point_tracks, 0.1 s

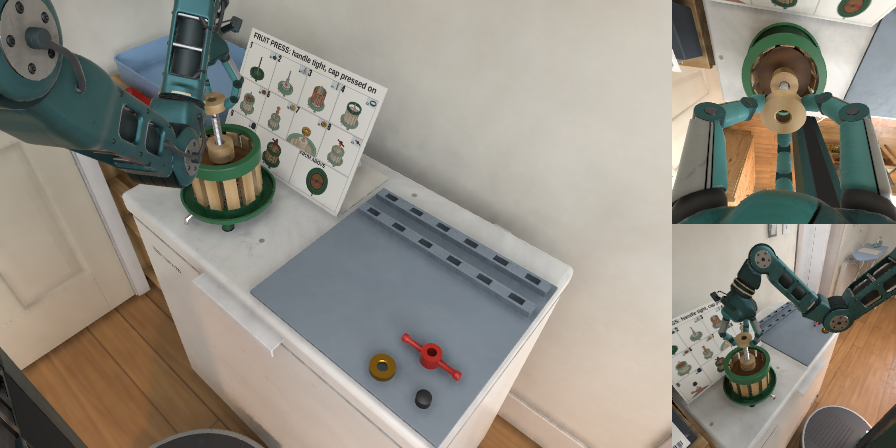R -242 -240 973, -1 70 71, 41 65 -64, 46, tips 0 -32 152, 27 16 151, -26 15 152. Base. Camera 789, 1 -71 -71
0: (199.3, 40.5, 0.888)
1: (206.4, 91.6, 0.994)
2: (215.0, 108.3, 0.952)
3: (0.000, -0.032, 0.152)
4: (0.027, 0.016, 0.151)
5: (-0.026, 0.015, 0.152)
base: (0.000, 0.000, 0.000)

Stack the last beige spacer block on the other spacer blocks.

0: (200.3, 46.6, 0.895)
1: (208.2, 98.6, 0.996)
2: (214.9, 111.6, 0.964)
3: (0.000, -0.023, 0.149)
4: (0.018, 0.008, 0.147)
5: (-0.016, 0.007, 0.148)
